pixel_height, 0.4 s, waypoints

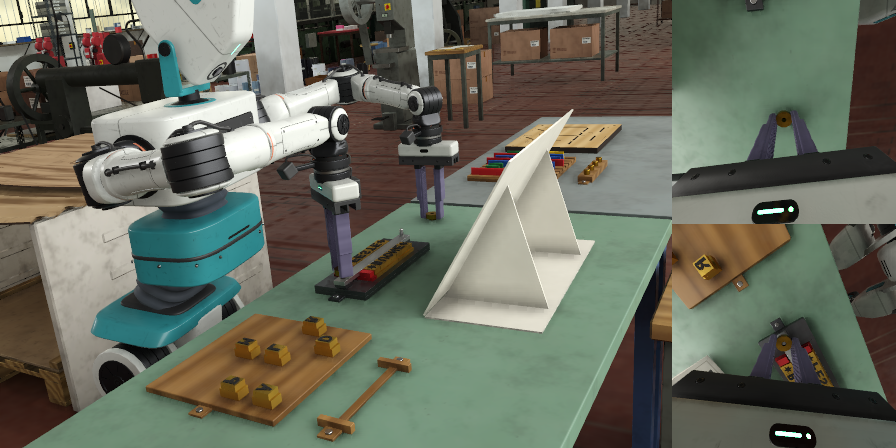R -36 454 1202, 0 100 -1, -34 1 94, 27. L 174 488 1591, 0 100 0, -88 0 48, 27. Camera 496, -3 30 95, 99 10 0

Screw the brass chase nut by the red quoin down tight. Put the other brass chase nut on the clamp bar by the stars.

R341266042500500500491 L425191066500497500491
